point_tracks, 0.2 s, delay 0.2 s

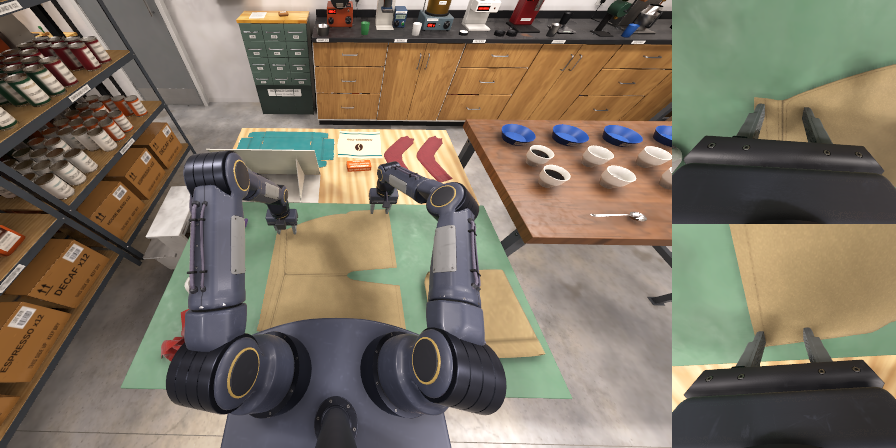R 192 -59 988, 0 57 82, -100 0 0, 55. L -203 29 926, 0 57 82, 100 0 0, 54. Base. Head 0 55. Camera 1592, 0 -57 -82
0: (383.3, 191.0, 0.889)
1: (387.0, 209.6, 0.988)
2: (370.0, 209.6, 0.988)
10: (280.1, 212.4, 0.827)
11: (294.9, 230.0, 0.926)
12: (276.8, 230.0, 0.926)
base: (0.000, 0.000, 0.000)
head: (0.000, 0.960)

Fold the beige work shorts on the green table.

0: (383.3, 191.0, 0.889)
1: (387.0, 209.6, 0.988)
2: (370.0, 209.7, 0.988)
10: (280.1, 212.4, 0.827)
11: (294.8, 230.0, 0.926)
12: (276.8, 230.0, 0.925)
